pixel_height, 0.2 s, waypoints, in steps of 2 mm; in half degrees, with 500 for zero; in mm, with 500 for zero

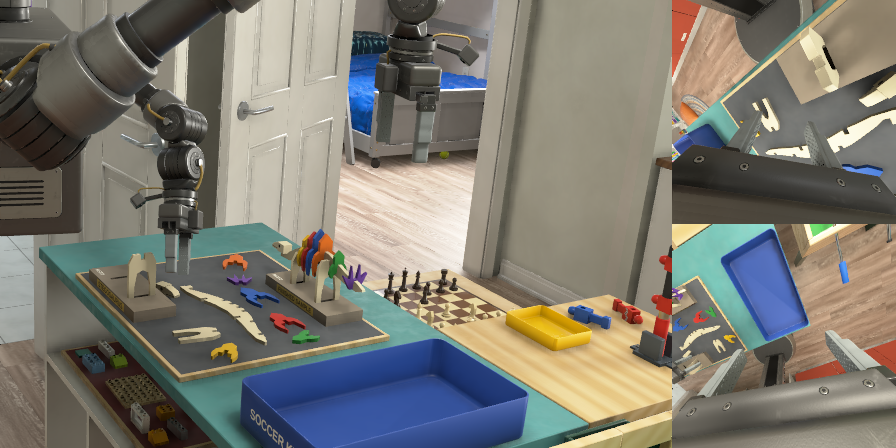R 121 314 1388, 0 100 0, 38 0 -93, 110. L -254 702 1833, 6 91 -41, 23 39 89, 60. Camera 1577, 3 30 95, 100 -9 0

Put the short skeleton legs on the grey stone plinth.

R400143632500500500500 L189290421511481533500
